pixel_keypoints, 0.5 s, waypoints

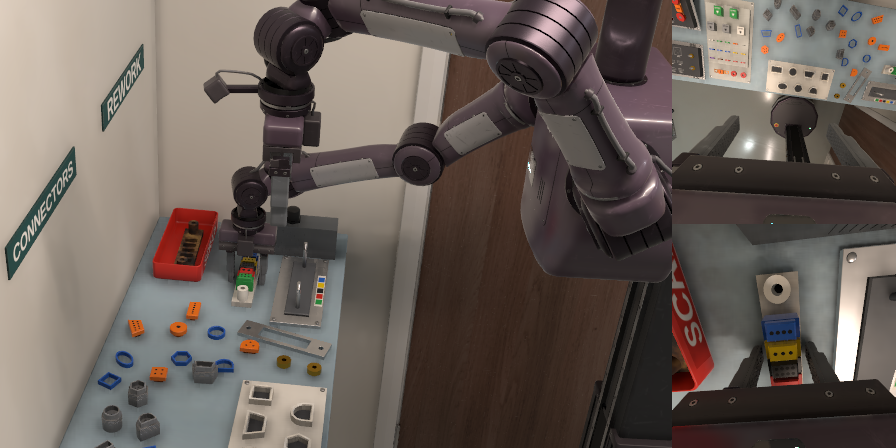R -183 108 2013, -7 86 51, 100 9 -2, 52. L -71 -40 1276, -7 86 51, 1 -51 86, 110. Base. Camera 1138, 7 -86 -51

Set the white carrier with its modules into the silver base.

R412502500402576500418579500 L449327500447420500442490500 B500500500
